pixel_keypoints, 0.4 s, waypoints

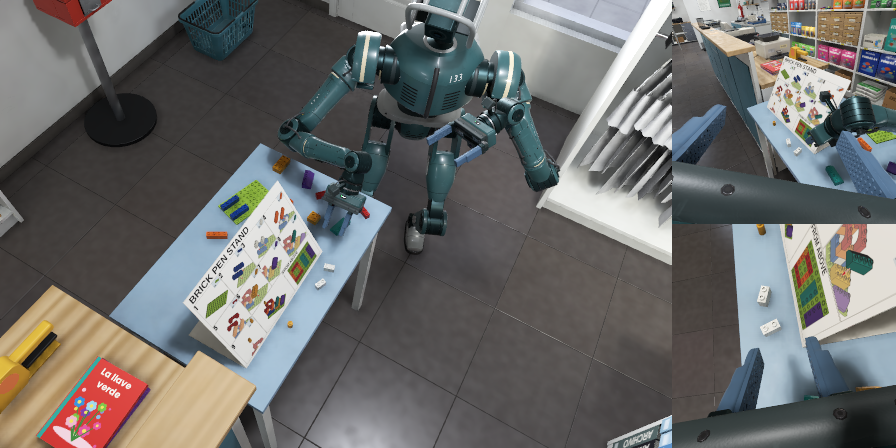R -6 11 1564, -32 87 37, -89 -41 19, 43. L 281 -190 1382, -85 51 -14, -46 -56 70, 110. Base. Camera 1447, 5 -54 -84

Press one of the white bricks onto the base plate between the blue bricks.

R508527480496583486482560494 L644355500593372500623407500 B500500500
